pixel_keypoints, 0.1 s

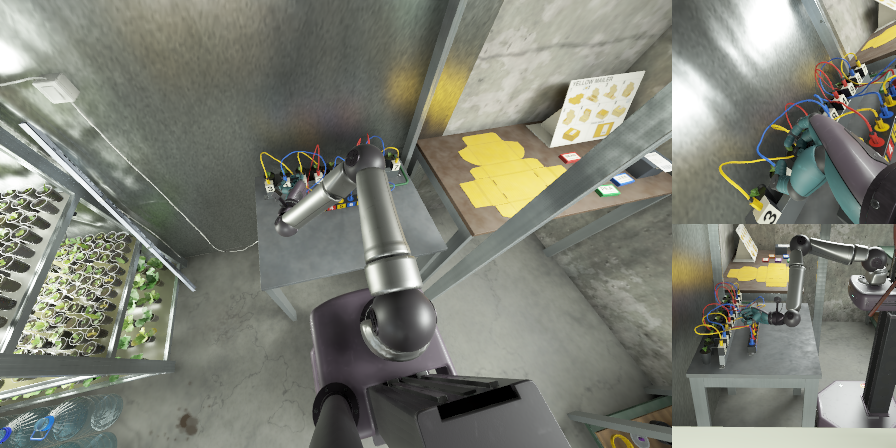R -194 -181 919, -56 -55 62, 80 -56 22, 12, tips 18 28 106, 18 66 108, 7 44 73, -10 41 63, -22 40 58. Base. Head -12 58. Camera 859, 0 -53 -85

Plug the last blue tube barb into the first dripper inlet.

R469442423447431430452427430t499500500i500501500m500500500r500500502l500500501 B500500500
